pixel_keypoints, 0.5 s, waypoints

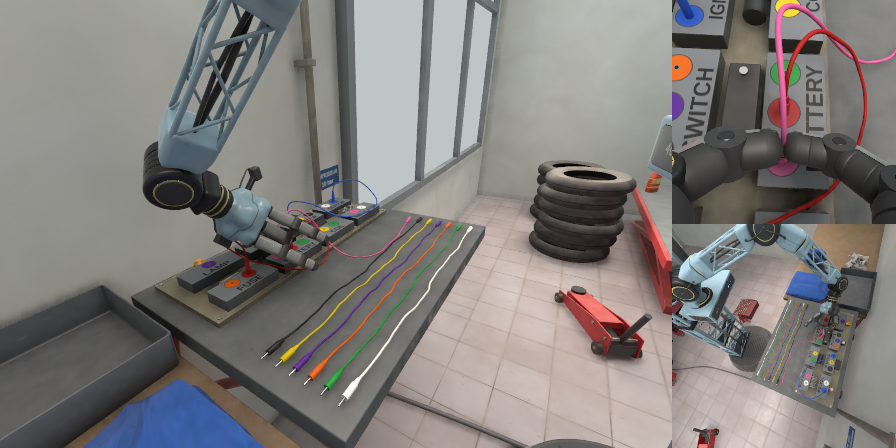R -129 36 713, 44 40 80, 82 19 -55, 0, tips 0 -13 158, 30 111 167, 0 9 160, -30 116 164. Base. Camera 378, -5 -92 -39

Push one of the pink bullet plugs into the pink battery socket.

R407496507440527506446530506t500512493i500497502m500481488r500493505 B500500500
